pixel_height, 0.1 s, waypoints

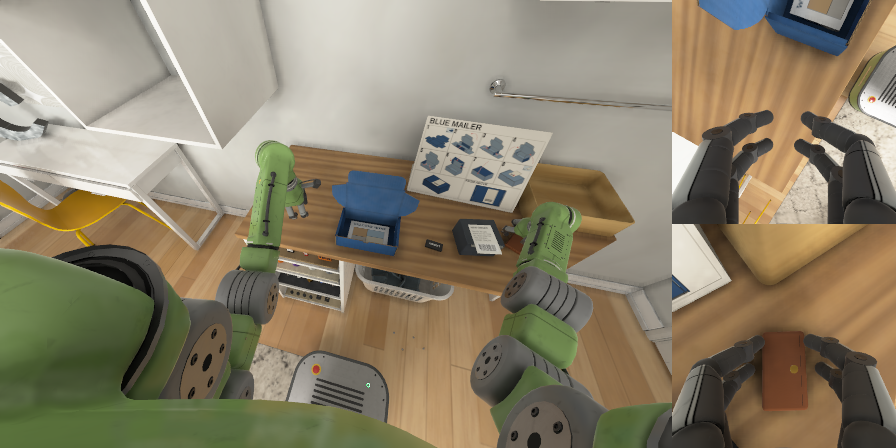R 653 702 441, 37 87 33, 66 0 -75, 43, tips 18 -29 147, 18 30 147, -18 45 146, -18 -44 146. L -139 573 494, 6 97 24, 12 23 -97, 30, tips 18 26 146, 18 -20 147, -18 -20 146, -18 21 146. Base. Camera 725, -2 80 59, 100 3 0

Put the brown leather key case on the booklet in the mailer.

R521237021500499500485t500508500i500492500m500499500r500501500 L299206153500499499494t500495500i500500500m500501500r500499500 B500500500
